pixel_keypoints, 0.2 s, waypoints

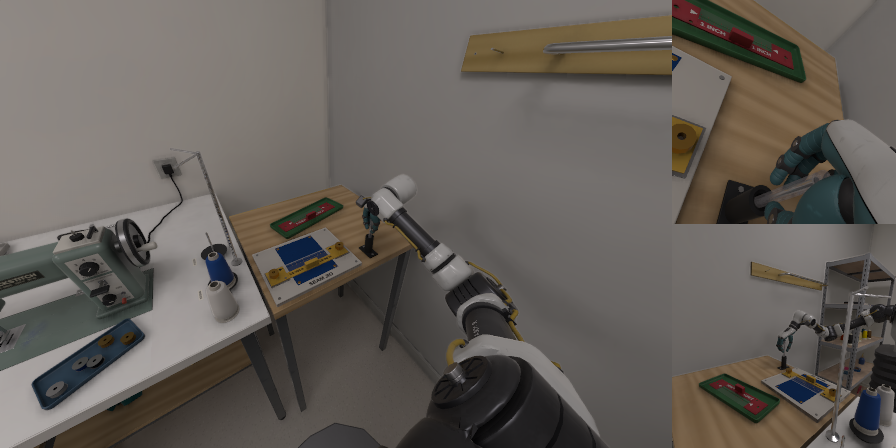R 125 16 793, 0 82 58, -30 -55 78, 14, tips 16 34 122, 23 63 124, 6 62 124, -10 40 65, -21 39 59. Base. Head -38 35. Camera 566, 0 -82 -58

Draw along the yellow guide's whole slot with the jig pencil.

R537461500536511495531500505t499493502i501504501m500504502r500500501l500500501 B500500500
